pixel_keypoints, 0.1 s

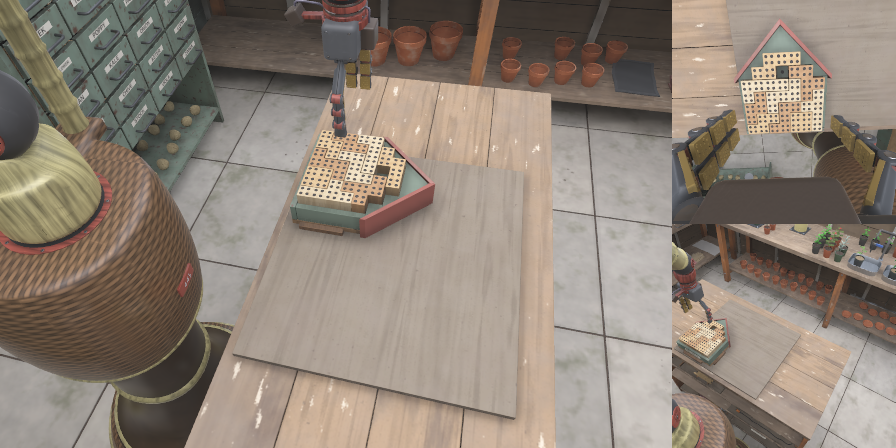R 25 -203 865, 7 62 78, -25 77 -59, 122. Base. Camera 1646, -6 -62 -78

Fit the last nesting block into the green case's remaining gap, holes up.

R511233498523286501503367495 B500500500
